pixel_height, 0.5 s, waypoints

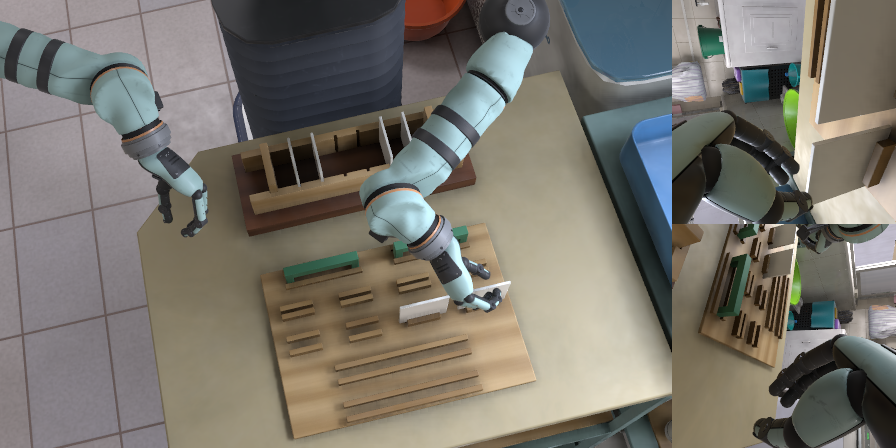R -272 1066 462, -24 85 -48, 89 -1 -46, 21, tips 13 22 105, 18 56 105, 3 56 105. L 154 1138 385, 68 72 16, -22 0 98, 16, tips 12 -25 105, 17 -54 105, 4 -54 105. Base. Camera 1232, -5 92 39, 100 5 0

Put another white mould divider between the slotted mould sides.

R178221166t500500500m500500500 L484289070500500500499t500500500i500500500 B500500500
